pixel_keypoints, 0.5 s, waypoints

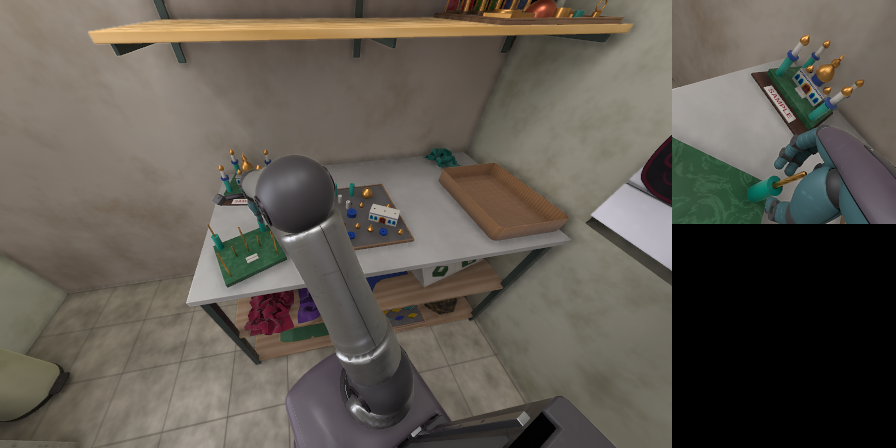R -277 -29 807, 0 70 71, -43 -64 63, 32, tips 15 23 125, 24 70 125, 6 70 126, -10 40 63, -21 39 59. Base. Camera 1466, 0 -71 -71

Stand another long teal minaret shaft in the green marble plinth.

R429413502438462504435453496t500500500i500500500m500500500r500500503l500500501 B500501500
